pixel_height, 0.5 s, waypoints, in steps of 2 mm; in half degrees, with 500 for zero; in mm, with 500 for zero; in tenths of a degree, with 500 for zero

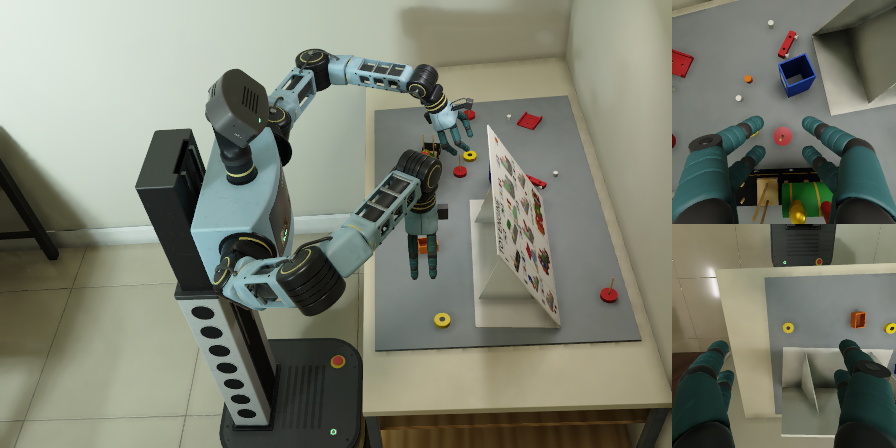R 39 1138 986, 0 100 0, 6 0 100, 112, tips 19 -66 131, 19 66 131, -19 66 131, -19 -66 131. L 179 1300 1495, 44 89 -9, -28 4 -96, 39, tips 19 26 131, 19 -29 131, -19 -29 131, -19 29 131. Base. Camera 2213, -9 72 68, 99 13 0

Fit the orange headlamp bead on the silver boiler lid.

R422247538500500500500 L502138434477509446486t500493499i500512497m500512497r500488497 B500500500
